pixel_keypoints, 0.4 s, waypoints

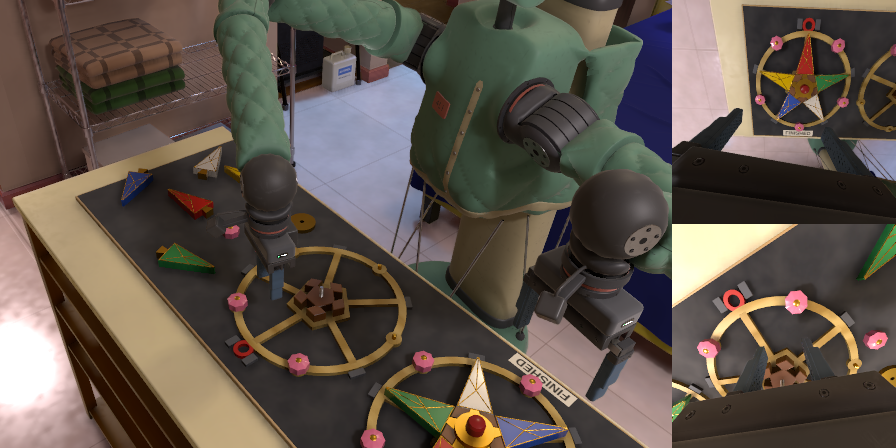R -115 99 1072, -6 78 62, -45 -58 68, 48. L 264 152 738, -6 78 63, -49 -57 66, 110. Camera 842, 6 -78 -63

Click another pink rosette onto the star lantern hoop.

R405430599415522596399493588 L751580500682635500761749500
